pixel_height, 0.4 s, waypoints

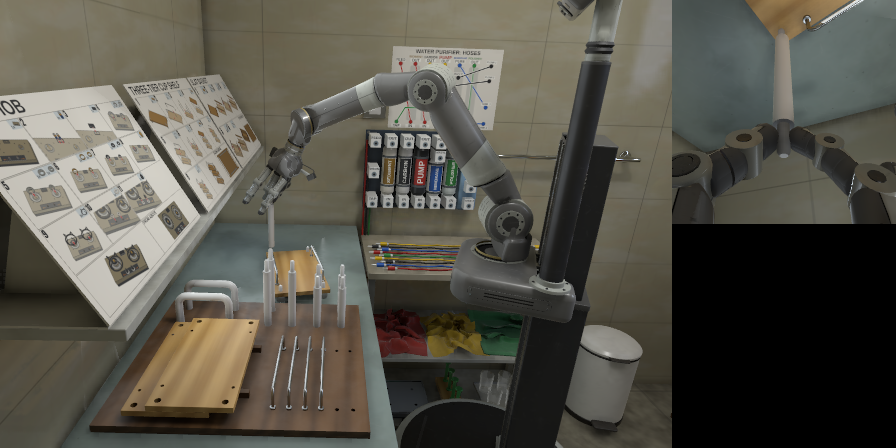R -196 416 1413, -41 90 14, -41 -4 -91, 5, tips 0 -16 175, 30 95 176, 0 13 178, -30 96 176. Camera 647, 1 33 94, 100 -3 0

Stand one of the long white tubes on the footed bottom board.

R271203208500500501495t500508496i500500500m500485494r500500500
